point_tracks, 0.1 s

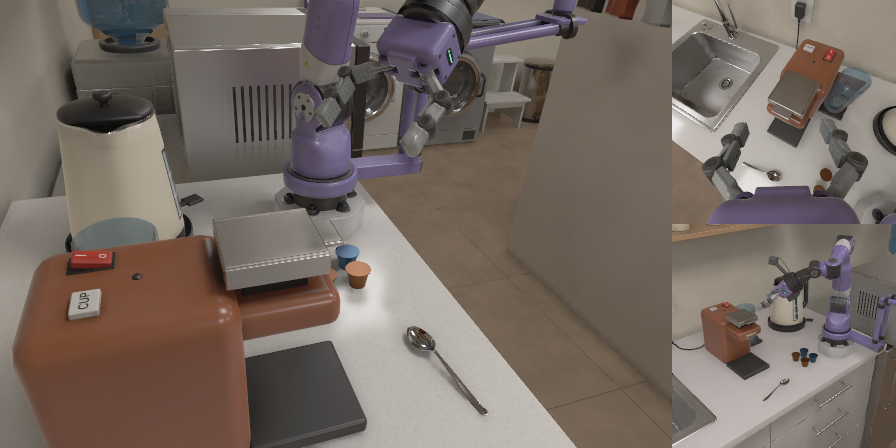R 22 -77 433, -54 82 -20, -76 -36 54, 82. Camera 439, 4 -86 -52
0: (429.4, 31.5, 0.457)
1: (409.7, 151.3, 0.406)
2: (317.0, 119.7, 0.461)

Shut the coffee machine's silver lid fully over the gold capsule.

done
